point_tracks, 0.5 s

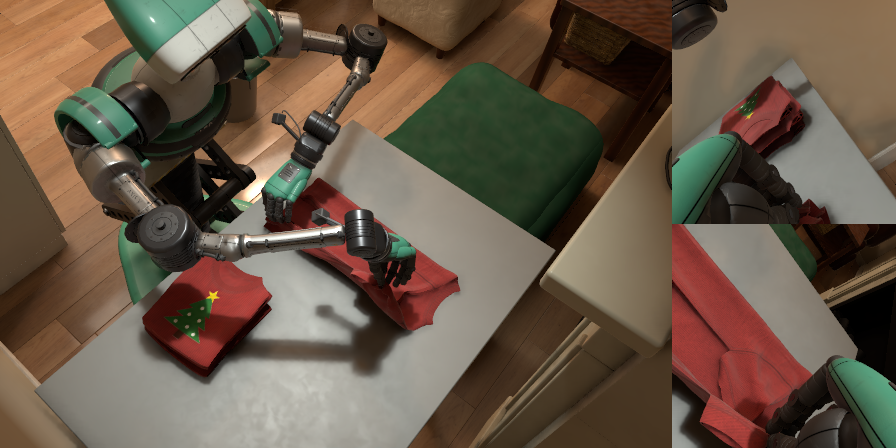R 95 105 1202, 2 77 64, 60 -52 61, 0, tips 15 38 124, 21 50 125, 6 49 125, -13 47 122, -28 49 109. L -140 -25 1359, -19 70 69, 58 -48 65, 0, tips 14 -43 125, 21 -51 126, 3 -48 126, -13 -47 122, -28 -49 110. Base. Camera 1952, 5 -56 -83
0: (385.1, 229.7, 1.125)
1: (380.1, 278.9, 1.196)
2: (385.7, 273.1, 1.208)
3: (0.015, 0.038, 0.124)
4: (0.021, 0.050, 0.125)
5: (0.006, 0.049, 0.125)
6: (-0.013, 0.047, 0.122)
7: (-0.028, 0.049, 0.109)
10: (279.2, 170.9, 1.277)
11: (275.2, 209.6, 1.366)
12: (269.4, 213.8, 1.353)
13: (0.014, -0.043, 0.125)
14: (0.021, -0.051, 0.126)
15: (0.003, -0.048, 0.126)
16: (-0.013, -0.047, 0.122)
17: (-0.028, -0.049, 0.110)
base: (0.000, 0.000, 0.000)

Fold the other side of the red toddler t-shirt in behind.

0: (402.8, 210.5, 1.173)
1: (395.1, 263.3, 1.231)
2: (400.6, 258.9, 1.244)
3: (0.020, 0.074, 0.105)
4: (0.019, 0.028, 0.115)
5: (0.005, 0.040, 0.120)
10: (293.3, 162.7, 1.307)
11: (282.3, 205.1, 1.382)
12: (277.0, 208.1, 1.367)
13: (0.020, -0.079, 0.104)
14: (0.019, -0.028, 0.115)
15: (0.006, -0.036, 0.120)
